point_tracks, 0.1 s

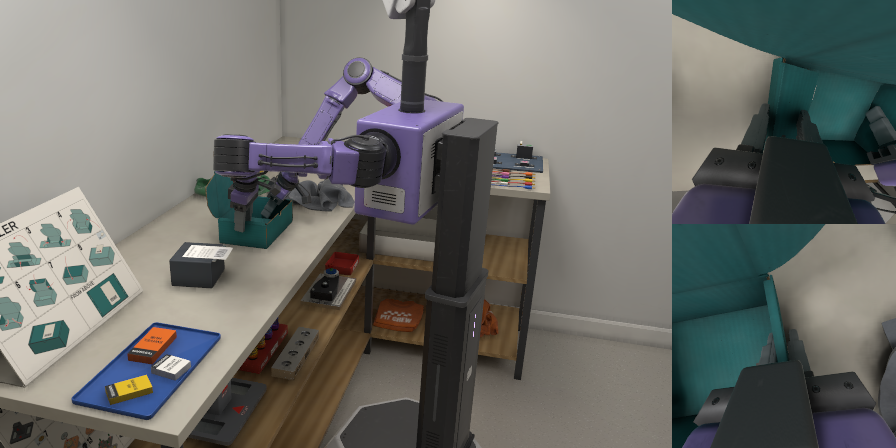R -223 -40 2109, -51 70 50, 29 -41 86, 16. L -273 -3 1900, -13 83 55, 27 -50 82, 41. Base. Camera 768, 1 -93 -37
0: (283.9, 183.8, 2.049)
1: (264.6, 212.9, 2.094)
2: (268.8, 208.5, 2.125)
10: (244.2, 186.9, 1.834)
11: (246.2, 216.8, 1.925)
12: (238.0, 227.3, 1.874)
base: (0.000, 0.000, 0.000)

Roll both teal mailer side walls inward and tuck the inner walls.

0: (283.2, 186.5, 2.053)
1: (263.8, 214.8, 2.100)
2: (267.8, 210.6, 2.129)
10: (253.2, 196.3, 1.851)
11: (243.4, 224.9, 1.934)
12: (235.4, 232.9, 1.883)
